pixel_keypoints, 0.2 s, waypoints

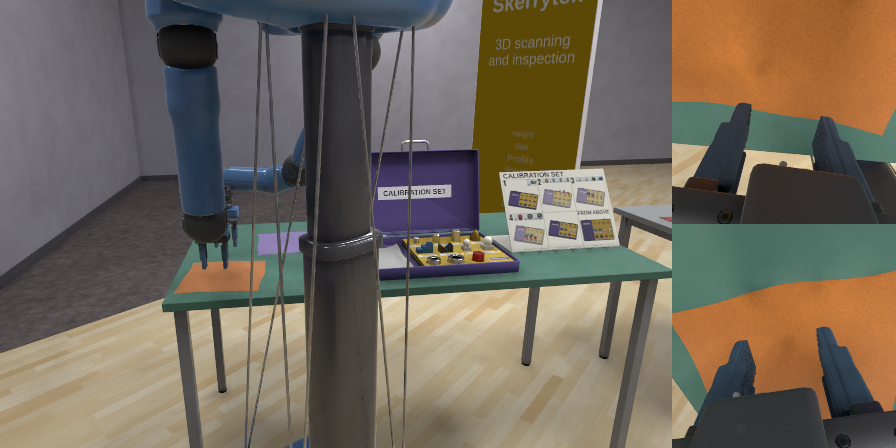R -370 63 1600, 1 96 29, 100 -3 5, 51. L -360 119 1416, 1 96 29, 100 -3 5, 51. Base. Camera 594, -1 -96 -29

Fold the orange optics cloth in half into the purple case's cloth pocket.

R389487505380538505401538505 L378513506392570506368570505 B500500500
